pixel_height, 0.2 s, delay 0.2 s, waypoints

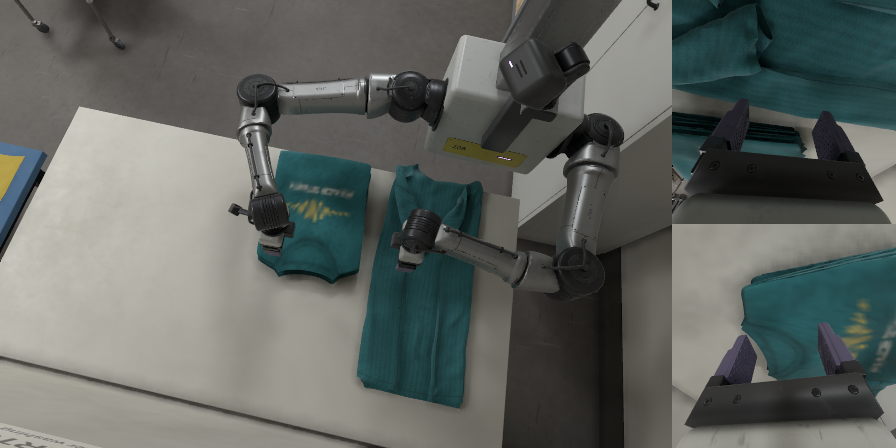R -114 1025 331, 0 100 1, 18 -1 98, 76. L 215 1026 294, 0 100 1, -17 1 -99, 79. Base. Camera 1138, 3 94 34, 100 -3 0

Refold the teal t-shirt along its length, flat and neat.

R298268115499495500494 L421282113499497500497 B499500500
